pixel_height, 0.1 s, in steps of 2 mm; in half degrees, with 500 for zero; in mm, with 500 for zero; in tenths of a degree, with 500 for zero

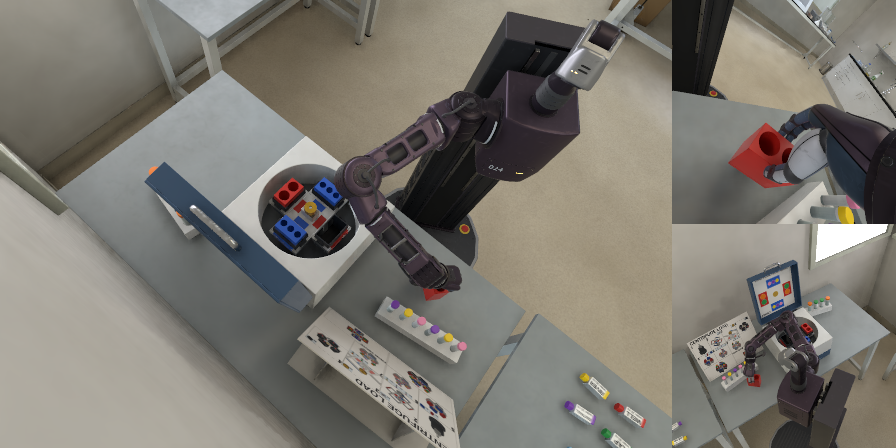R 385 1066 291, 0 100 0, 99 0 16, 37, tips 13 11 105, 20 61 106, 5 61 105, -9 35 47, -18 35 43. Base. Camera 1932, 9 92 38, 100 -10 0

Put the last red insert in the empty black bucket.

R437274448500505500485t502525495i499488498m500487496r500500500l500500500 B500500500
